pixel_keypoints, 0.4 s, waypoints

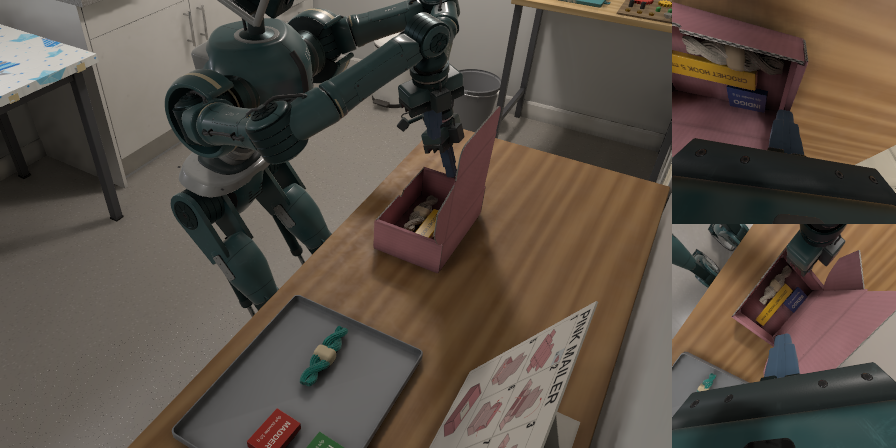R 189 -179 1172, 17 66 73, 89 -42 17, 0. L 268 -123 1407, 29 85 44, 53 -53 66, 0. Base. Camera 1682, 0 -78 -63

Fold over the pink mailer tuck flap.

R607258462607340468614331471 L602355505615422505612428505 B500500500
